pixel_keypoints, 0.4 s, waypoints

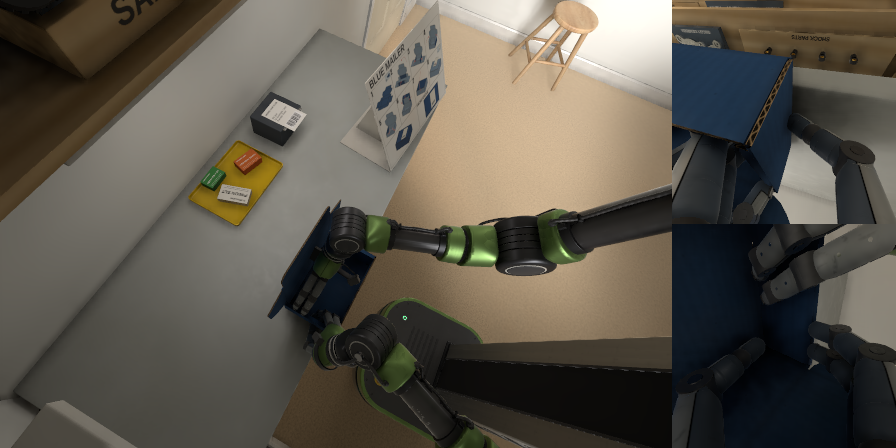R -75 187 745, -50 84 24, -15 18 -97, 40, tips 0 -27 146, 12 31 148, -12 29 148. L -50 249 755, -33 -9 94, -59 80 -13, 5, tips 0 11 144, 12 -12 144, -12 -11 148. Base. Camera 1617, 9 -38 -92

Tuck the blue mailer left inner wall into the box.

R492554524471609508467620528t500500500i500471490m500478495 L494682504477653504481644503t500498500i500505498m500508497 B500500500
